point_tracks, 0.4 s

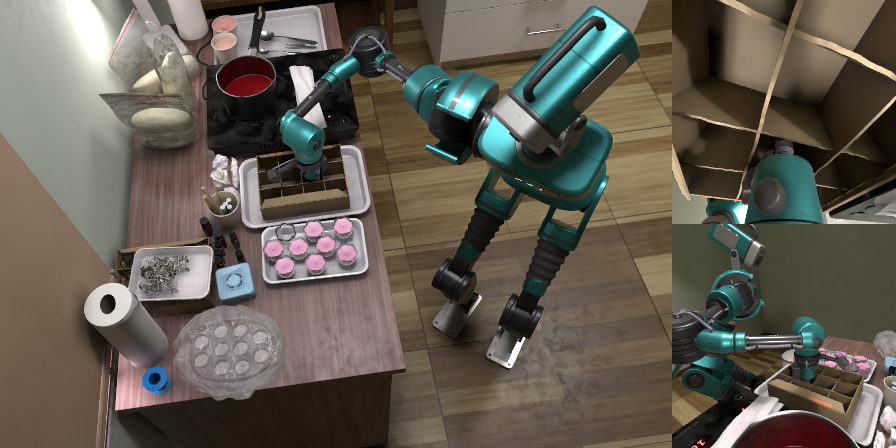R -55 -93 1496, 6 53 85, -65 -62 43, 0. Camera 1221, -6 -53 -84
0: (308.1, 155.3, 1.394)
1: (315.3, 187.9, 1.492)
2: (310.2, 183.1, 1.500)

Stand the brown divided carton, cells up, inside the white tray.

0: (308.5, 157.3, 1.400)
1: (315.5, 189.8, 1.498)
2: (310.4, 185.0, 1.506)
